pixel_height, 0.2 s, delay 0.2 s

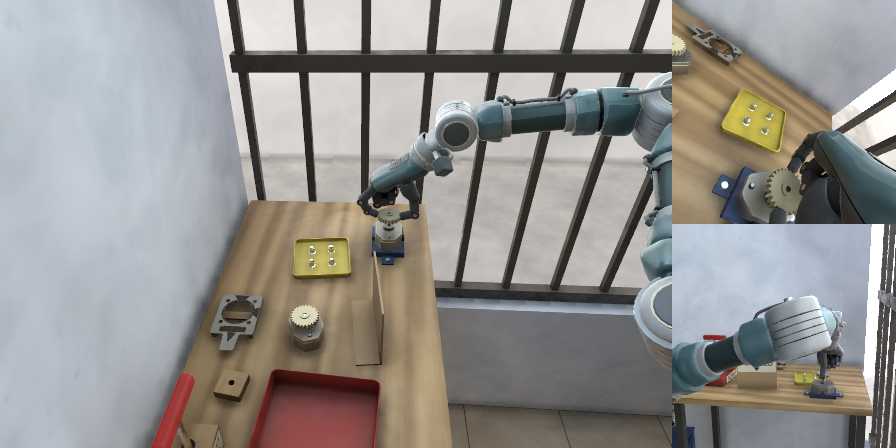R 87 557 750, -1 100 -3, -98 0 18, 25, tips 17 20 107, 16 74 107, 7 45 63, -10 42 56, -22 41 51. Base. Camera 621, -2 60 80, 100 3 0

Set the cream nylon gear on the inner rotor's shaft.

R388221054504496499485t500506499i501494498m500500500r500500500l501500501 B500500500
